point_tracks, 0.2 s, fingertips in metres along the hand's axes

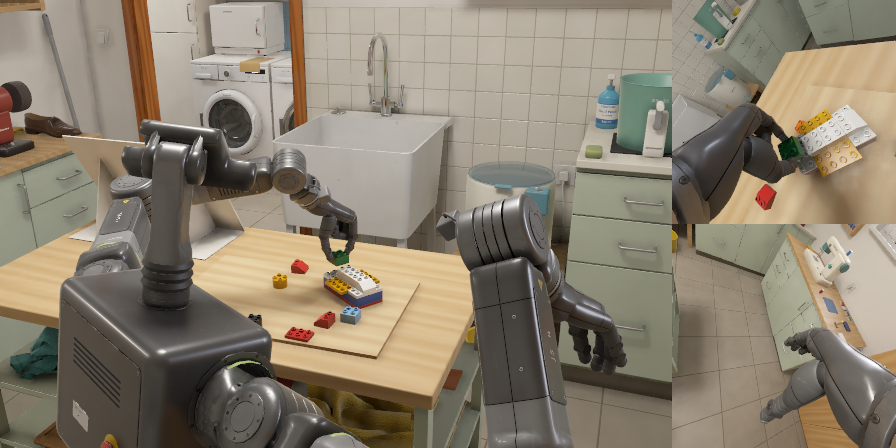R 247 167 804, 2 93 37, 87 -20 45, 96, tips 15 -12 123, 21 106 124, 4 106 125, -13 107 122, -28 104 102. L 7 60 1499, 1 93 36, -84 20 -50, 15, tips 15 -24 124, 15 -65 125, 7 -44 63, -10 -42 56, -22 -42 51. Base. Camera 687, -3 -93 -36
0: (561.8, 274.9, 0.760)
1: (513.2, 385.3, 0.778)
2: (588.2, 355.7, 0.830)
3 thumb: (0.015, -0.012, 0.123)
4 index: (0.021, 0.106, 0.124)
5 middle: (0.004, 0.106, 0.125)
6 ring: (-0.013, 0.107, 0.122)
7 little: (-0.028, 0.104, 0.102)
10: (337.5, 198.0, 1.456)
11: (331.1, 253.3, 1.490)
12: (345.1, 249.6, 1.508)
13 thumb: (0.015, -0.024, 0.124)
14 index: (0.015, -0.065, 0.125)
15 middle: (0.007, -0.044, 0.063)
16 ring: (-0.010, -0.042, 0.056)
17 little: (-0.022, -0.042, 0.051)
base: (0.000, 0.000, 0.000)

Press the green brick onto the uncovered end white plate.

0: (561.6, 274.9, 0.760)
1: (513.1, 385.4, 0.778)
2: (588.1, 355.5, 0.830)
10: (337.4, 200.4, 1.456)
11: (334.2, 254.9, 1.494)
12: (342.1, 252.8, 1.504)
13 thumb: (0.017, -0.046, 0.118)
14 index: (0.018, -0.045, 0.118)
16 ring: (-0.010, -0.041, 0.057)
17 little: (-0.021, -0.041, 0.052)
